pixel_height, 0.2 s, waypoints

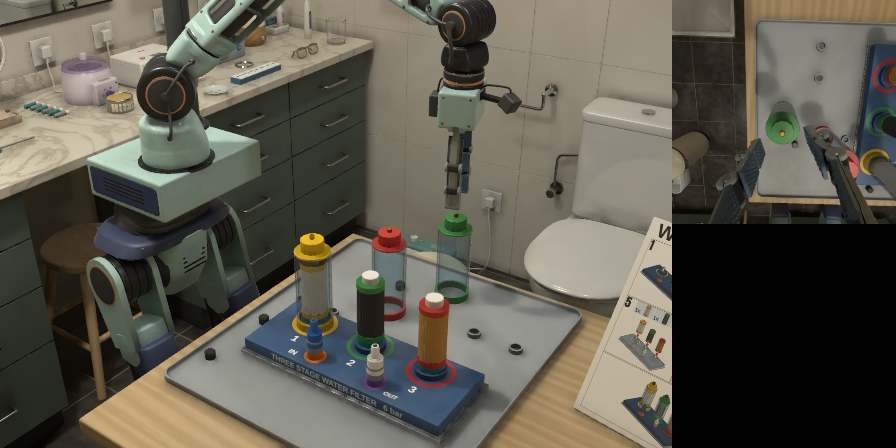R 193 575 1212, 0 100 0, -33 0 -94, 57. Base. Camera 794, -1 47 88, 100 2 0

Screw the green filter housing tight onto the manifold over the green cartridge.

R456189214500497500500 B499499500
